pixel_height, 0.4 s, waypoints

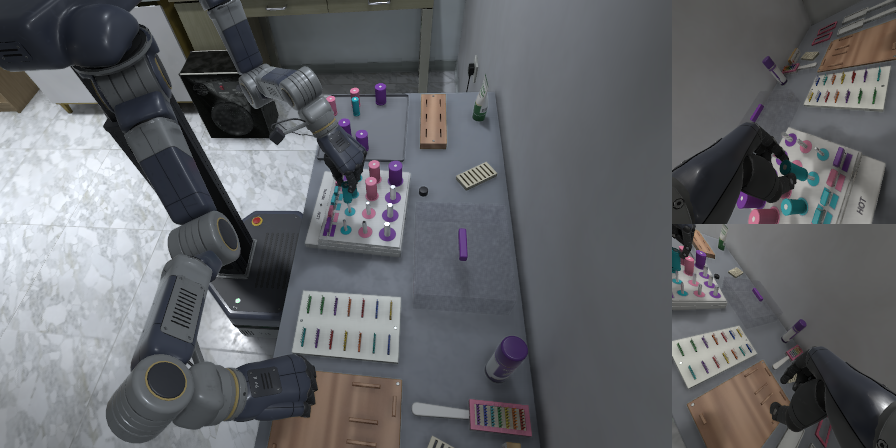R -144 634 139, 0 100 0, 95 0 31, 17, tips 15 24 124, 15 69 126, 6 44 74, -10 40 66, -21 39 60. L -67 729 604, 0 100 0, -70 0 71, 7, tips 15 -31 124, 15 -62 125, 7 -45 63, -10 -42 56, -22 -42 51. Base. Camera 881, -10 82 56, 99 12 0

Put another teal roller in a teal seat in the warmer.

R291388246500500500499t500500500i500500500m500500500r500500500l500500500 L346189133500501500493t502482494i503517494m500500500r500500500l500500500 B500500500
